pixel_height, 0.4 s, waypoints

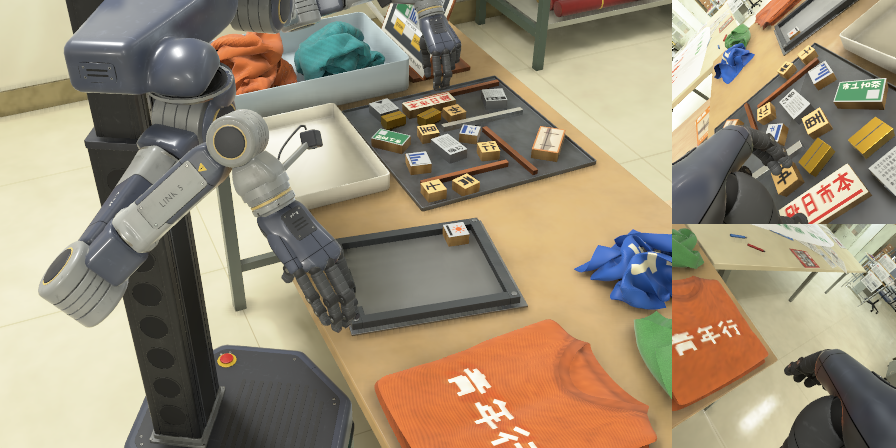R -54 796 912, 0 100 0, 72 0 -69, 96, tips 15 -12 123, 21 106 124, 4 106 125, -13 107 122, -28 104 102. L 186 973 1851, 0 100 -1, -34 1 94, 48, tips 15 -15 124, 24 -78 125, 7 -78 125, -10 -40 66, -22 -39 60. Base. Camera 1063, -2 60 80, 100 4 0

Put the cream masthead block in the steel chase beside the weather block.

R318293266r500500500 L433081073500496500500t500500500m500500500r500500500l500500500
